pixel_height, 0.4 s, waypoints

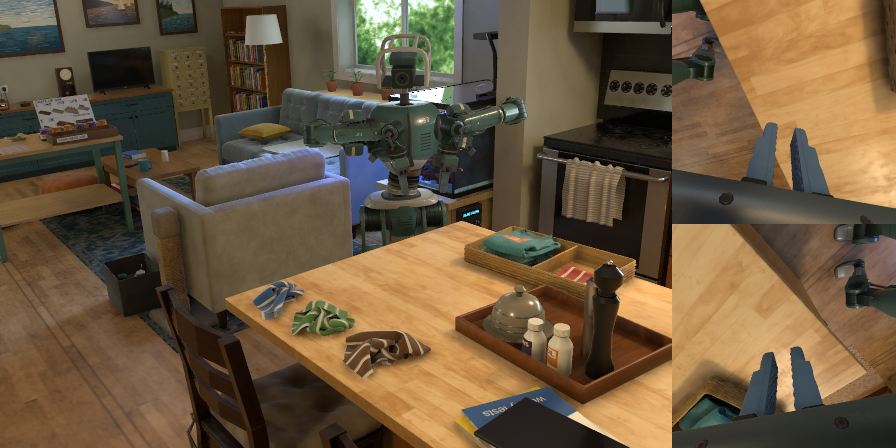R 202 654 2158, 18 98 2, -10 0 100, 15. L 330 657 2170, -15 99 -2, 8 0 -100, 15. Base. Camera 843, -2 33 94, 100 5 0

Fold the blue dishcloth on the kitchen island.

R404189189 L441187187 B514464515
